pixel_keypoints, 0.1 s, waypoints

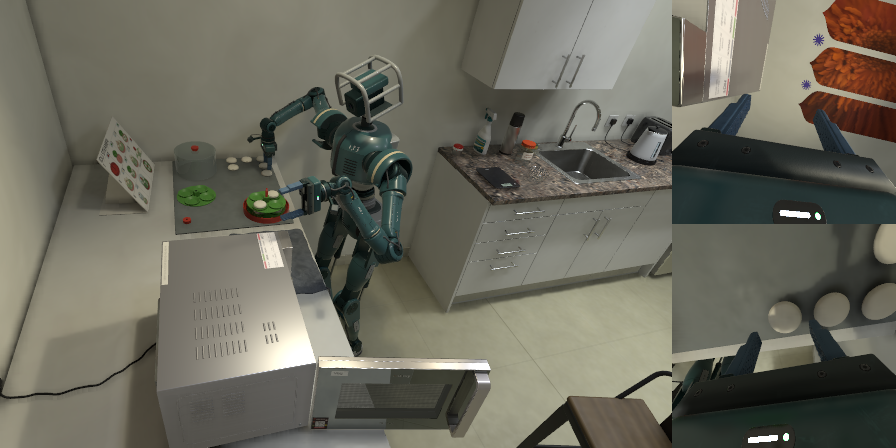R -347 -304 2190, -10 80 59, -36 -58 73, 68. L -159 -60 1323, -83 32 -45, 3 -79 -62, 88. Base. Camera 2056, 11 -80 -59

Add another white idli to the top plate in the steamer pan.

R430388512432425512428413511 L481452500447448500448490500 B500500500
